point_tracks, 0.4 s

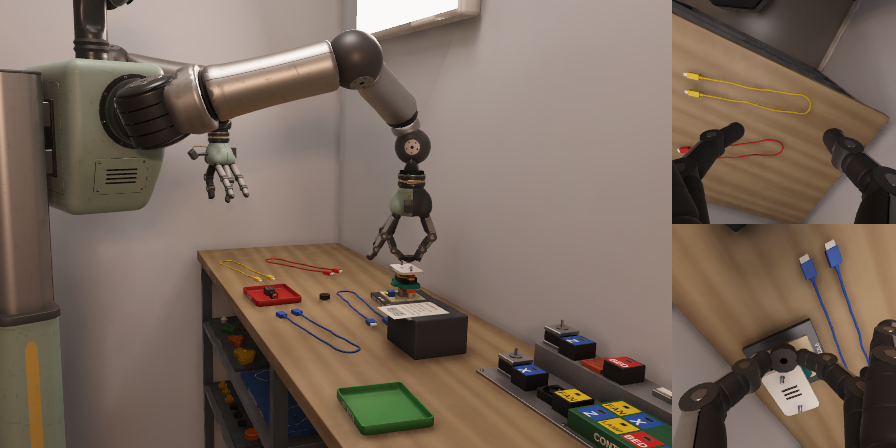R 160 65 1403, -1 99 16, -99 -3 10, 19, tips 0 -19 145, 23 84 143, 0 17 146, -23 77 145. L -327 -82 1795, -1 99 16, -65 -13 75, 70, tips 0 44 145, 23 -102 129, 0 -43 147, -23 -103 129. Base. Camera 431, 2 -99 -16
0: (409.9, 198.2, 1.384)
1: (417.0, 252.8, 1.401)
2: (399.2, 252.2, 1.405)
3: (0.000, -0.019, 0.145)
4: (0.023, 0.084, 0.143)
5: (0.000, 0.017, 0.146)
6: (-0.023, 0.077, 0.145)
10: (217.8, 150.9, 1.776)
11: (210.4, 192.3, 1.829)
12: (226.9, 195.5, 1.762)
13: (0.000, 0.044, 0.145)
14: (0.023, -0.102, 0.129)
15: (0.000, -0.043, 0.147)
16: (-0.023, -0.103, 0.129)
base: (0.000, 0.000, 0.000)

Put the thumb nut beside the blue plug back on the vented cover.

0: (407.9, 196.2, 1.418)
1: (409.3, 248.5, 1.446)
2: (402.4, 249.8, 1.430)
3: (0.000, -0.011, 0.142)
4: (0.023, 0.088, 0.140)
5: (0.000, 0.002, 0.141)
10: (217.9, 151.1, 1.776)
11: (210.4, 192.4, 1.829)
12: (227.0, 195.6, 1.762)
14: (0.023, -0.103, 0.129)
